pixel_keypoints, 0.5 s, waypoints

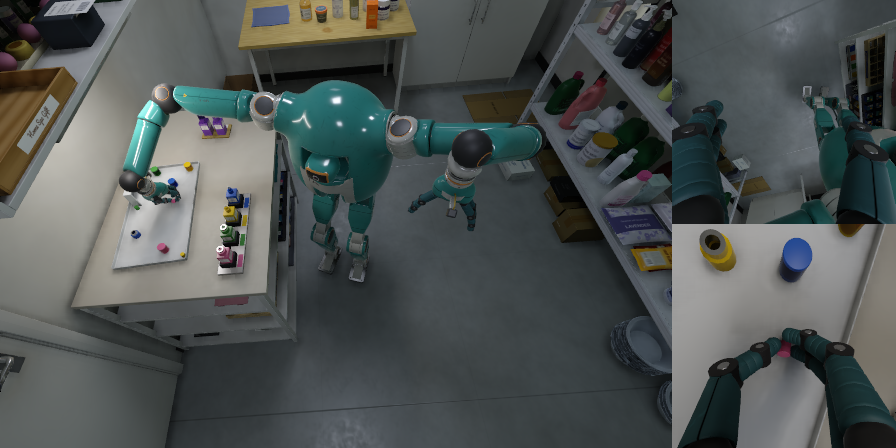R -663 -103 1266, 4 16 99, 87 -49 4, 4, tips 0 -12 145, 12 6 145, -12 13 147. L 268 -21 795, 5 52 85, -95 -25 20, 126, tips 0 75 145, 12 -74 147, -12 -74 147. Base. Camera 1874, -5 -52 -85

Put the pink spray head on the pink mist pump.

R321431521335461504339459505t500503499i500500500m500494498 L617442500 B500500500
